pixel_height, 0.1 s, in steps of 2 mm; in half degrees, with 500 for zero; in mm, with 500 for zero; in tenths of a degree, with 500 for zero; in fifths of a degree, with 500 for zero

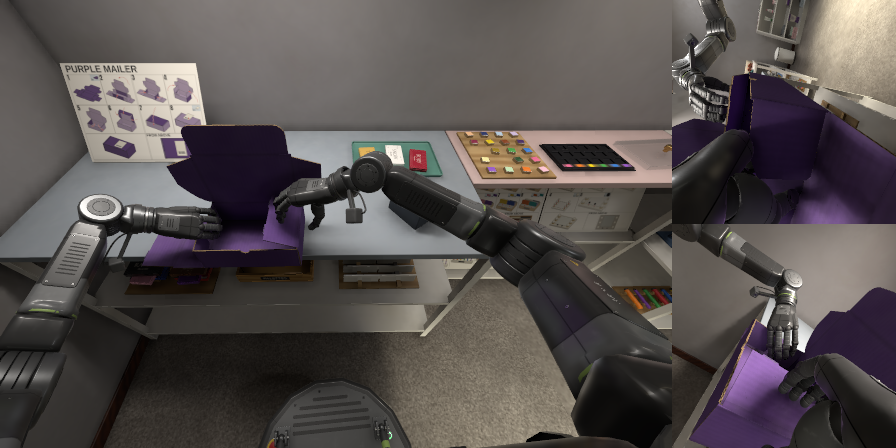R -89 461 385, -31 95 3, -94 -31 11, 57, tips 15 12 124, 22 83 125, 4 84 125, -13 82 122, -27 84 109. L -327 538 415, 27 78 56, -96 16 24, 0, tips 18 -43 123, 24 -55 126, 4 -54 125, -12 -54 121, -29 -53 110. Base. Head -5 47. Camera 1339, 0 77 63, 100 0 0

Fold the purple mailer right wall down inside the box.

R296221435501493507477t501520497i499488499m500495499r500499500l500500500 L214234392496500501500t501475487i496518492m500507497r500502499l502503499 B500500500
